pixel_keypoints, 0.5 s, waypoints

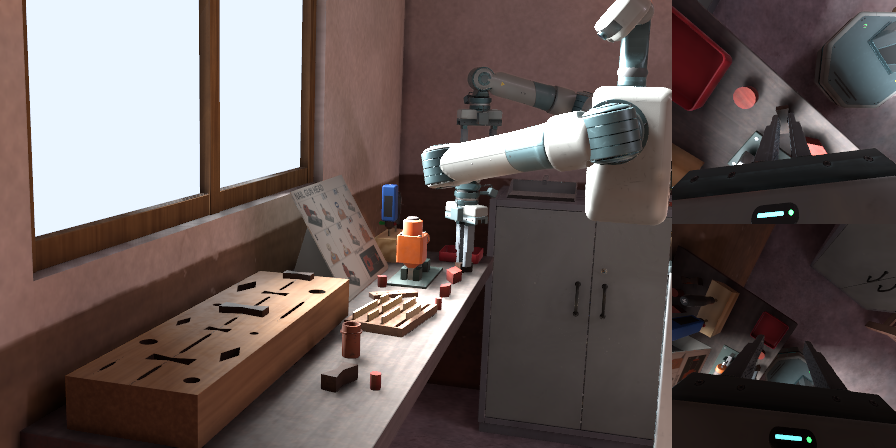R 435 -185 2564, -2 99 17, 99 0 13, 73. L 362 107 2356, -2 99 17, 53 15 -83, 16. Base. Camera 528, 2 -99 -17

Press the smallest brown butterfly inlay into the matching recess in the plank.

R641351500 L626444487626508489622506484
